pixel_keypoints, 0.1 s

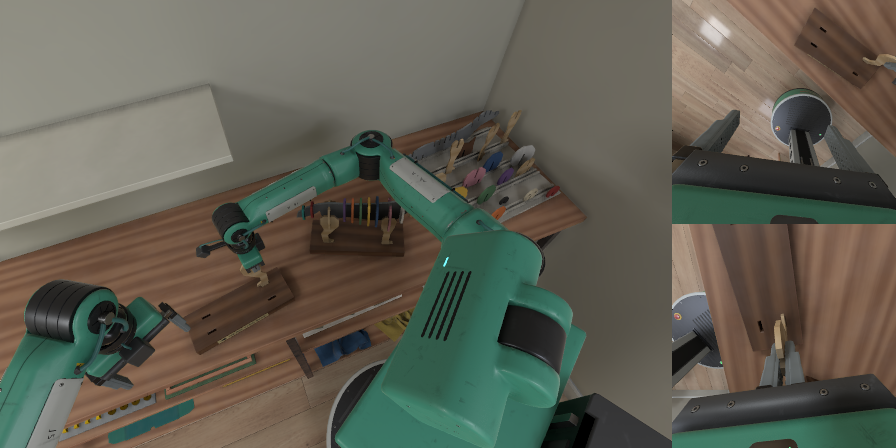R -221 114 946, 4 55 83, -52 -70 49, 5. L -313 223 603, 5 55 83, 62 -67 41, 110. Base. Camera 994, -4 -55 -83

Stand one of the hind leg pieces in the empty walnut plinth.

R409531513421567513418561509 L280660500 B500500500
